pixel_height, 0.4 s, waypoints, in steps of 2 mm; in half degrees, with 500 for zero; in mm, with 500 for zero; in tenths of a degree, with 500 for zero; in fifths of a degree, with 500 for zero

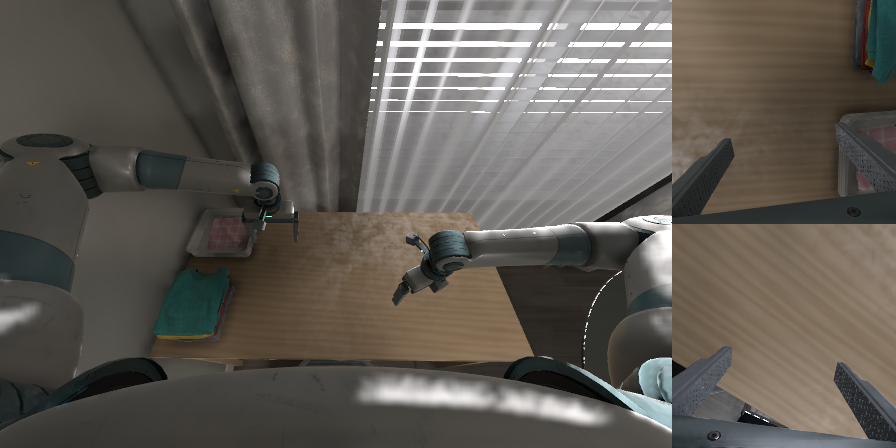R 239 678 227, 0 100 -1, 91 0 42, 122. L -201 633 392, -12 99 1, -99 -12 -8, 122. Base. Head 0 54. Camera 1591, 0 82 58, 100 0 0

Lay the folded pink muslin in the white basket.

R413291457500500500506 L291248481499502495506 B500500500
